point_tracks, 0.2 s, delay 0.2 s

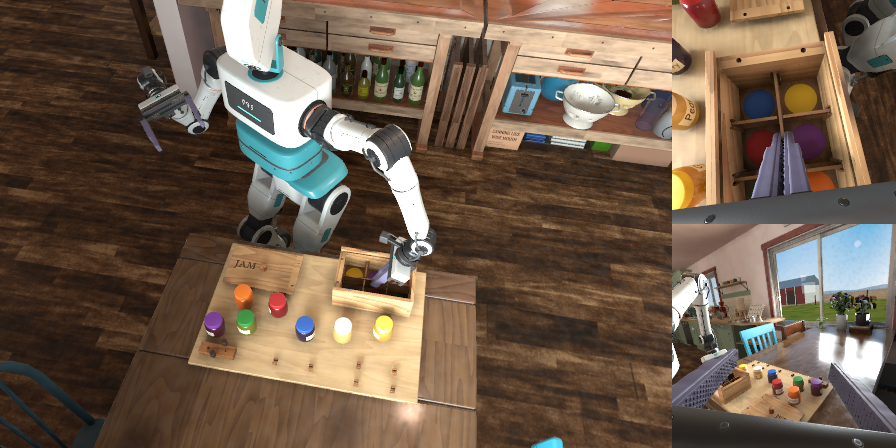R -448 -258 1399, 50 73 -47, -85 51 -12, 128. L 121 175 1481, -42 51 75, 17 -77 61, 3. Base. Camera 1325, 2 -62 -79
0: (164.2, 107.2, 1.455)
1: (201.2, 120.3, 1.407)
2: (155.4, 145.8, 1.390)
10: (395.4, 263.1, 1.391)
11: (375.4, 277.5, 1.488)
12: (374.5, 283.9, 1.474)
base: (0.000, 0.000, 0.000)

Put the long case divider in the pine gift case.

0: (164.3, 107.2, 1.455)
1: (201.3, 120.4, 1.407)
2: (155.4, 145.8, 1.390)
10: (395.4, 263.3, 1.392)
11: (375.6, 275.6, 1.494)
12: (374.1, 286.2, 1.471)
